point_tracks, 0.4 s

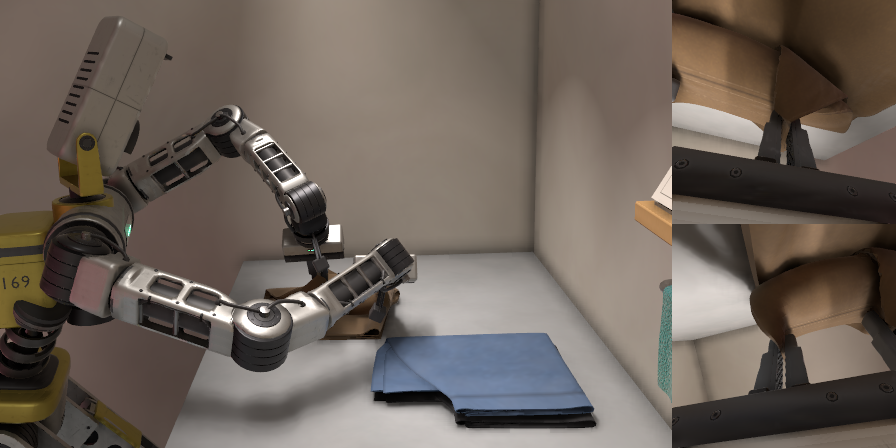R 84 100 1587, -4 19 98, -100 2 -4, 5. L -31 101 1614, 11 67 74, -99 7 8, 8. Base. Camera 1350, -4 -97 -24
0: (385.0, 266.7, 1.469)
1: (385.6, 275.0, 1.587)
2: (372.3, 275.3, 1.586)
10: (310.9, 234.2, 1.525)
11: (311.8, 275.1, 1.615)
12: (325.9, 274.1, 1.613)
base: (0.000, 0.000, 0.000)

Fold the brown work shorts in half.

0: (386.8, 271.1, 1.463)
1: (387.2, 278.6, 1.581)
2: (374.3, 279.0, 1.580)
10: (310.3, 239.5, 1.521)
11: (311.9, 279.4, 1.612)
12: (324.5, 278.5, 1.610)
